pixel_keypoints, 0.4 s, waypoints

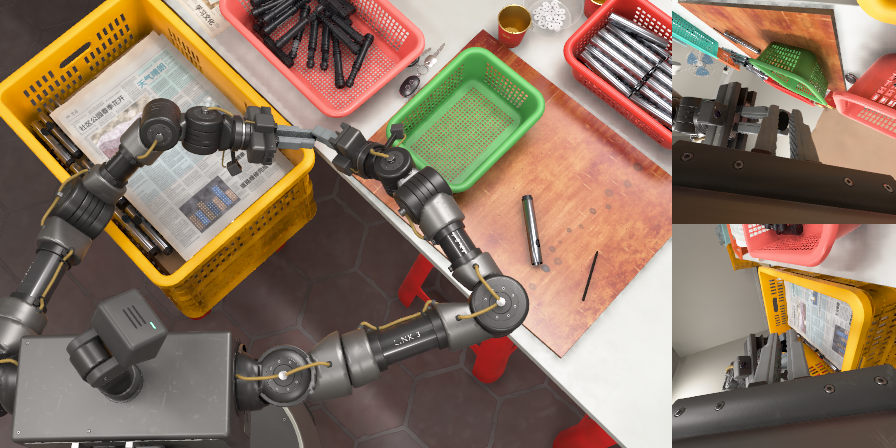R -30 -175 1863, -69 -39 61, 40 50 77, 8. L -57 -168 1872, 95 5 31, -14 -81 57, 14. Camera 1867, -4 -34 -94

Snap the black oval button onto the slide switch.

R527397500480355497489375503 L411365500469364499472380501
